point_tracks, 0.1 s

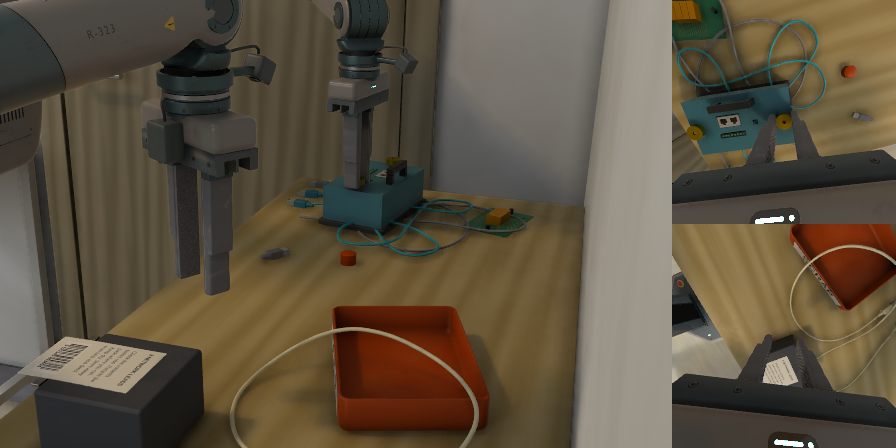R -134 48 814, -2 94 34, 67 27 -69, 42. L 34 -75 1328, -2 94 34, -46 29 -84, 25. Base. Camera 466, 2 -94 -34
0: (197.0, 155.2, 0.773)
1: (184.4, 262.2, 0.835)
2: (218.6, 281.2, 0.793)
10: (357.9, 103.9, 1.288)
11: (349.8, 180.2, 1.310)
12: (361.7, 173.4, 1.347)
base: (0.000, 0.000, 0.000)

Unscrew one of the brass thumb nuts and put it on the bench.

0: (196.9, 155.4, 0.773)
1: (184.4, 262.3, 0.835)
2: (218.5, 281.4, 0.792)
10: (357.4, 104.2, 1.287)
11: (356.9, 180.5, 1.310)
12: (353.7, 173.7, 1.346)
